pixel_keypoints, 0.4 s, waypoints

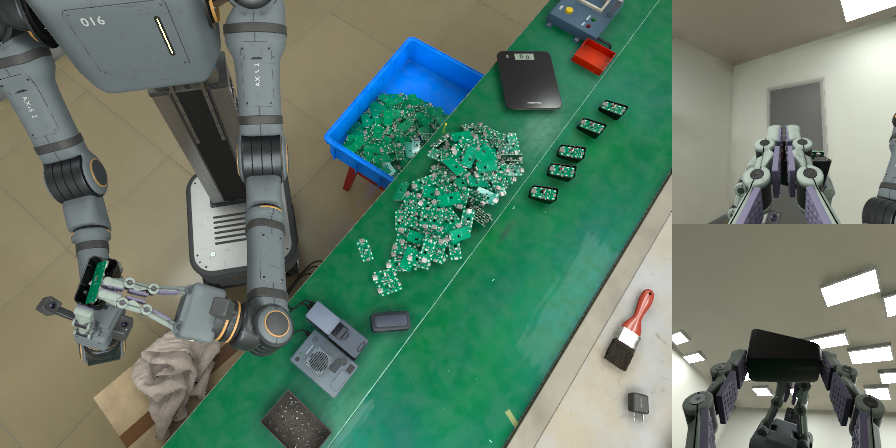R -343 95 657, 36 -55 -76, -16 76 -63, 66. L -300 90 614, -85 -34 -41, 18 -91 37, 2. Camera 1135, 1 -38 -93

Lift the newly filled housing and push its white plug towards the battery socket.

R266644500276564495250631505 L361629498278586497273606500
